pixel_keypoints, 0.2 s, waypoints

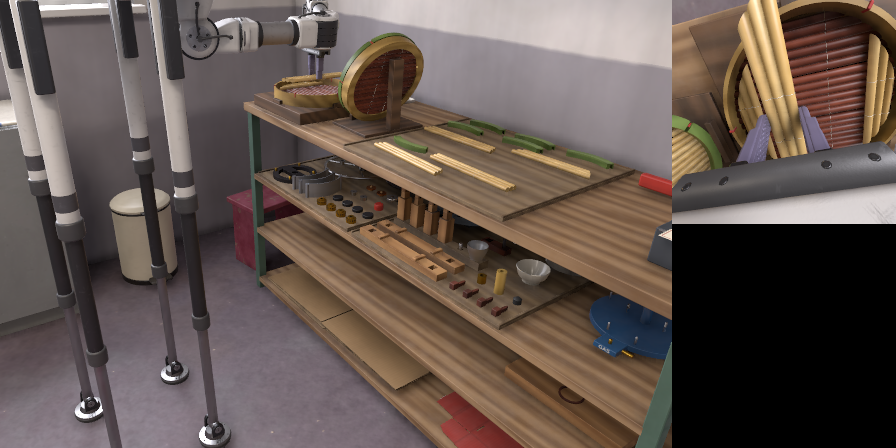R -72 -526 1996, -3 90 44, -58 -37 72, 38. Base. Camera 1365, 2 -90 -44

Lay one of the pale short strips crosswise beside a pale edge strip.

R486229511489283513482280509 B499500500
